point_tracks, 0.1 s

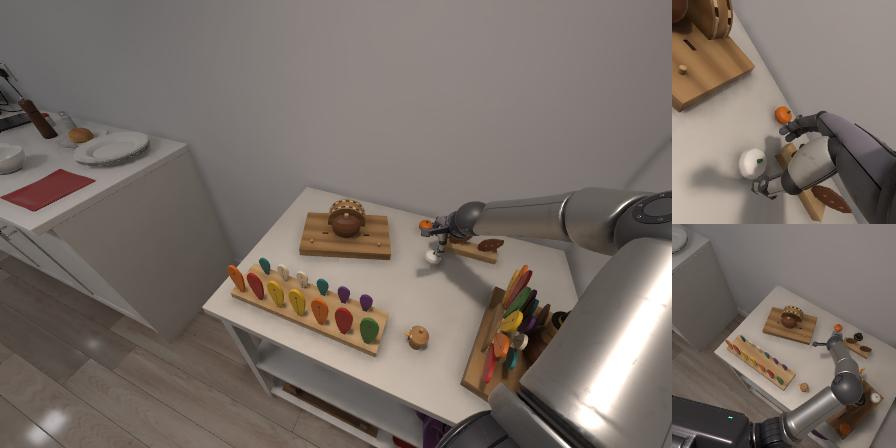R 278 51 720, 0 73 68, 13 -68 72, 63, tips 13 1 104, 20 77 106, 5 77 105, -9 34 55. Base. Head -24 43. Camera 1458, 0 -73 -68
0: (449.3, 208.0, 0.638)
1: (438.5, 253.1, 0.690)
2: (433.9, 231.0, 0.750)
3: (0.013, 0.001, 0.104)
4: (0.020, 0.077, 0.106)
5: (0.005, 0.077, 0.105)
6: (-0.009, 0.034, 0.055)
base: (0.000, 0.000, 0.000)
head: (-0.427, 0.746)

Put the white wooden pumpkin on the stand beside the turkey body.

0: (450.6, 213.1, 0.648)
1: (440.3, 257.4, 0.700)
2: (435.6, 235.4, 0.760)
4: (0.020, 0.077, 0.105)
